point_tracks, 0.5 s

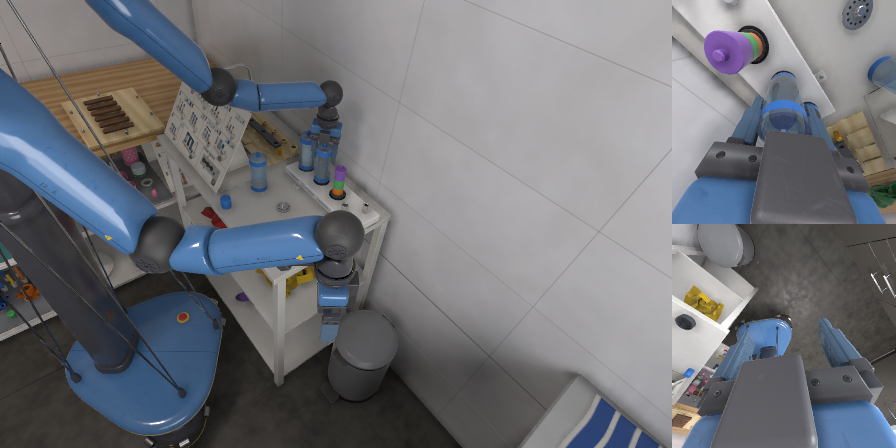R -18 170 759, -11 69 72, 4 73 -69, 94. L -40 -230 1312, -11 69 72, -98 -19 3, 57. Base. Camera 931, 11 -69 -72
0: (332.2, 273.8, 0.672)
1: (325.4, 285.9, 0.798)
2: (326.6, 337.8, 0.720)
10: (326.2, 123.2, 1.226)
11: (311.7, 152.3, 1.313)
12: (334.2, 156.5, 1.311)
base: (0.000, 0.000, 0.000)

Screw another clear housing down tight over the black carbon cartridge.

0: (332.2, 273.9, 0.672)
1: (325.3, 286.0, 0.798)
2: (326.6, 337.9, 0.719)
10: (326.3, 123.6, 1.226)
11: (316.4, 147.5, 1.336)
12: (329.8, 162.0, 1.289)
